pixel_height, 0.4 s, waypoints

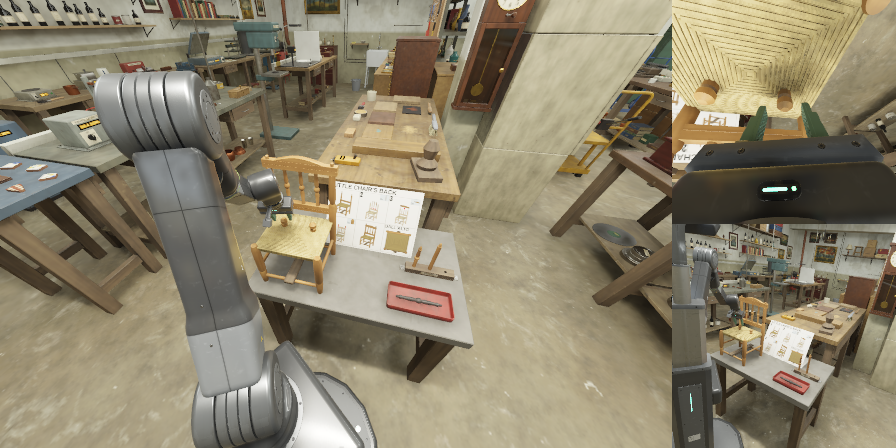R -204 551 648, 0 91 42, -100 1 -2, 49. Base. Head -43 42. Camera 816, 0 67 74, 100 0 0

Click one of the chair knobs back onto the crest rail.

R283220227500500501500 B500500500
